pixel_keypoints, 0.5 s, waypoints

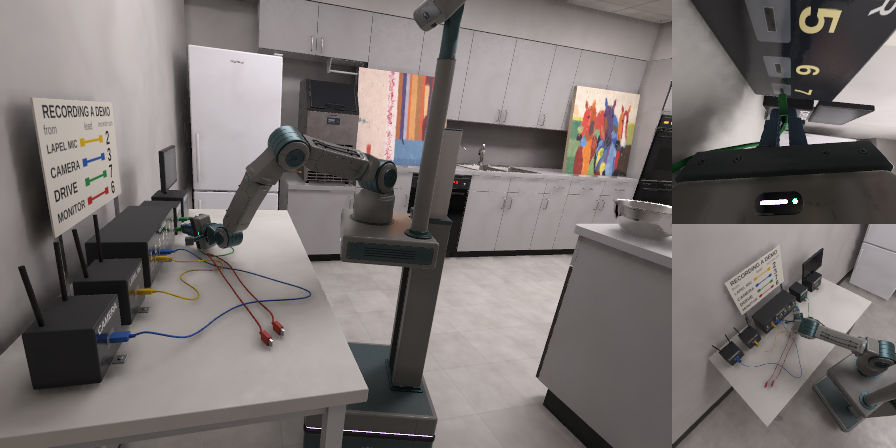R -528 16 1202, -84 -10 53, -10 -93 -34, 10. Base. Camera 470, 8 -95 -29

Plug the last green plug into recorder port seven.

R369511500348513499347506503 B500500500
